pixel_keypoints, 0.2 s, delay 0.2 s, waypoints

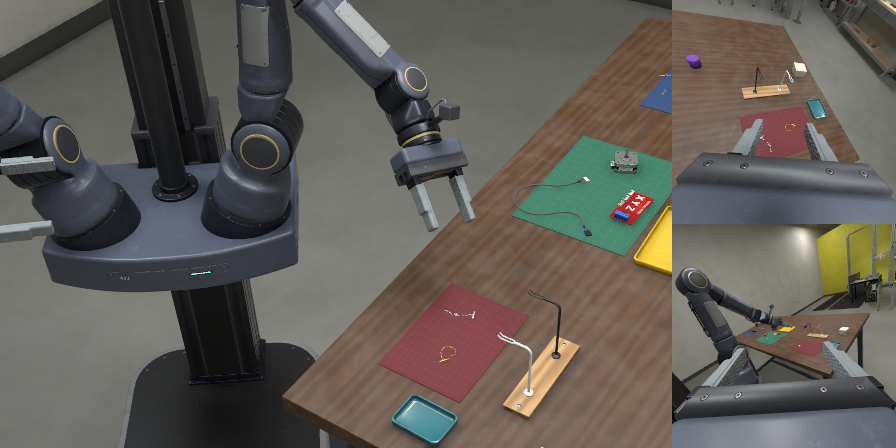R -408 -40 1400, 99 -11 12, 16 76 -63, 110. L 177 -8 1553, 32 93 -20, -86 19 -47, 60. Camera 1172, -8 -77 -63

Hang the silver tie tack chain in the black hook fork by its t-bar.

R132469500211406500209509500 L586434502607546521630524519
